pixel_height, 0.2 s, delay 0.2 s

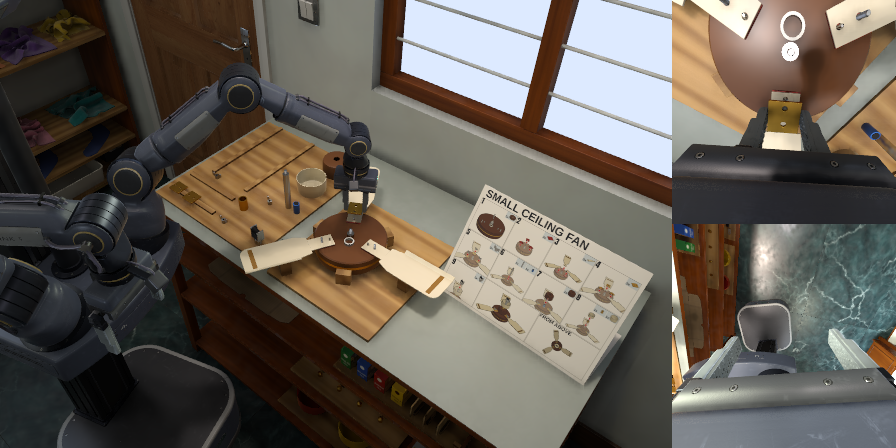R -345 801 603, 0 100 0, -39 0 -92, 110. L 44 1082 1193, 0 100 0, -98 0 18, 39. Base. Camera 1201, -1 69 72, 100 1 0

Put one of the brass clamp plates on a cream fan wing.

R135318400500500500500 L354206117500500500490 B500500500
